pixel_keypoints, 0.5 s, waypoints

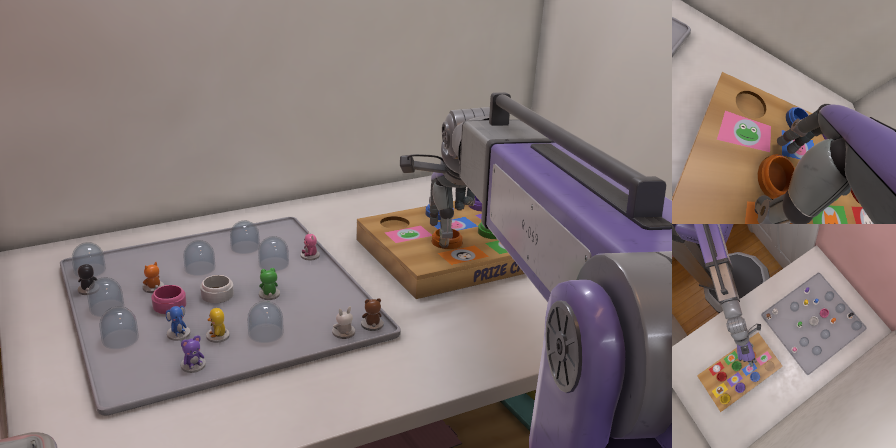R 173 6 1223, 0 90 43, 1 -43 90, 62, tips 16 7 122, 24 84 123, 6 84 123, -8 28 68, -17 31 60. Base. Camera 605, 0 -90 -43

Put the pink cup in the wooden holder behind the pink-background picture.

R496409448494539439498495459t499492500i500512498m500513499r499503510l500501511 B500500500
